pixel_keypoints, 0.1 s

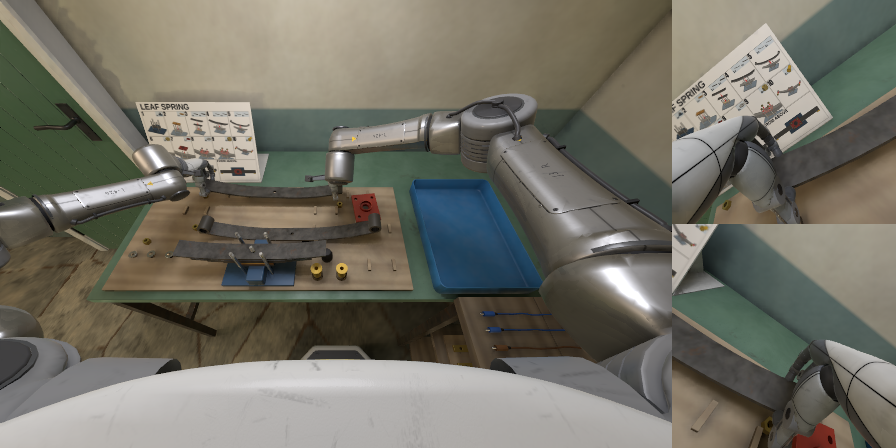R -3 -124 821, 0 54 84, 4 -84 54, 27, tips 15 21 123, 17 80 123, 7 48 68, -11 46 60. L -452 -136 809, 0 55 83, 3 83 -55, 27, tips 15 -21 123, 16 -80 123, 7 -48 68, -11 -47 60. Base. Head 0 55. Camera 689, 0 -57 -82

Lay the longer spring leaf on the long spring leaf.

R497412458498456467499446458t502529490i505471487m500500500r500500500 L352406460369451469372441460t502471490i505529488m500501500r500500500 B500500500
